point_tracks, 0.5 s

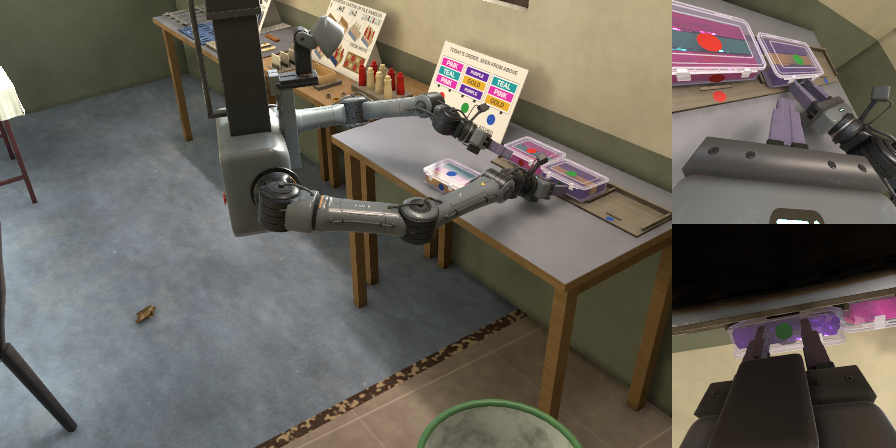R 647 -110 1989, 81 1 58, -52 -43 74, 44. L 515 -211 2034, 88 48 0, -8 15 -99, 0. Base. Camera 1857, -6 -84 -54
0: (528.7, 184.0, 1.919)
1: (563.4, 189.9, 1.965)
2: (546.8, 181.4, 2.012)
10: (471.3, 133.9, 2.033)
11: (507.0, 153.1, 2.024)
12: (505.9, 152.8, 2.043)
base: (0.000, 0.000, 0.000)

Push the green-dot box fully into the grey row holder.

0: (534.6, 181.7, 1.930)
1: (569.0, 187.7, 1.976)
2: (552.3, 179.3, 2.023)
10: (471.3, 133.9, 2.034)
11: (507.0, 153.1, 2.024)
12: (505.8, 152.8, 2.044)
